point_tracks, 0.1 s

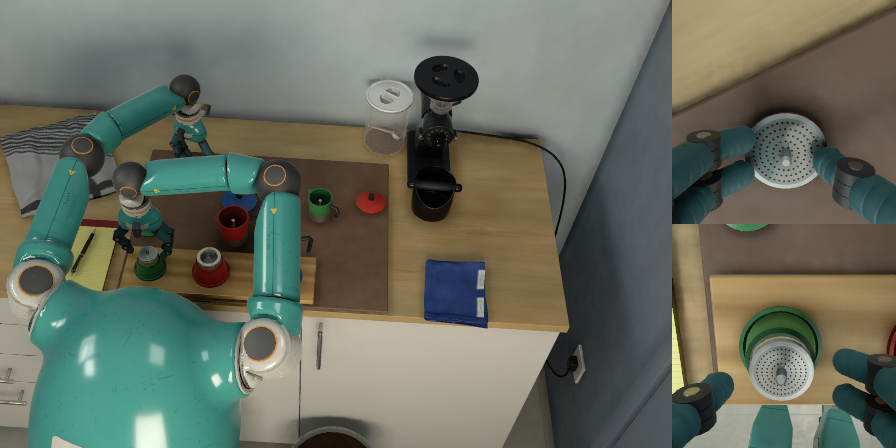R -421 55 1797, -4 61 79, 100 2 4, 58, tips 0 -39 145, 12 37 147, -12 37 147. L -362 -166 2061, -4 63 78, 86 42 -29, 34, tips 0 26 145, 12 -25 146, -12 -25 146. Base. Camera 1551, 4 -62 -78
0: (138.1, 214.1, 1.702)
1: (128.5, 247.2, 1.795)
2: (163.8, 248.0, 1.798)
3: (0.000, -0.039, 0.145)
4: (0.012, 0.037, 0.147)
5: (-0.012, 0.037, 0.147)
10: (188.7, 124.3, 1.967)
11: (201.8, 162.4, 2.053)
12: (184.9, 154.1, 2.068)
13: (0.000, 0.026, 0.145)
14: (0.012, -0.025, 0.146)
15: (-0.012, -0.025, 0.146)
base: (0.000, 0.000, 0.000)

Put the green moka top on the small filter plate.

0: (140.9, 208.5, 1.693)
1: (129.4, 242.4, 1.785)
2: (168.1, 242.4, 1.790)
3: (0.000, -0.042, 0.145)
4: (0.012, 0.040, 0.147)
5: (-0.012, 0.040, 0.146)
10: (188.8, 124.6, 1.968)
11: (199.3, 161.4, 2.056)
12: (187.6, 155.6, 2.067)
13: (0.000, 0.017, 0.143)
14: (0.012, -0.018, 0.145)
15: (-0.012, -0.018, 0.145)
